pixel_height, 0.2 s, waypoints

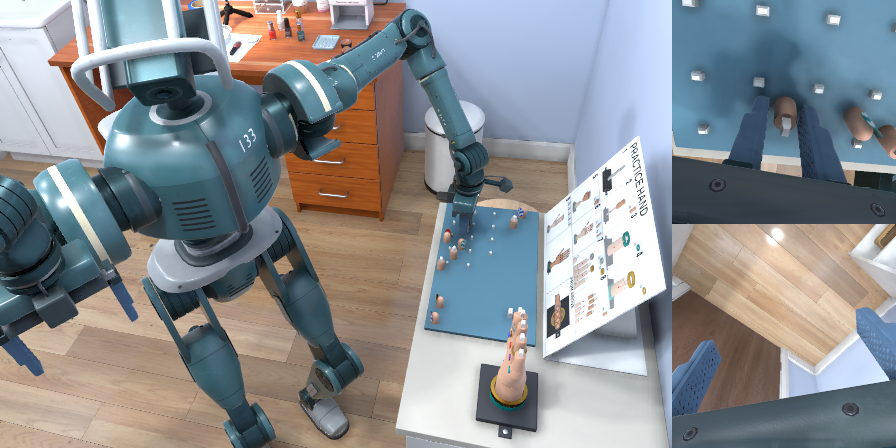R -366 546 389, 0 100 0, 81 0 59, 110. L 218 1006 981, 0 100 0, -37 0 -93, 25. Base. Camera 1036, -7 70 71, 99 10 0

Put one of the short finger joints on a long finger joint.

L464224030500500500487 B500500500
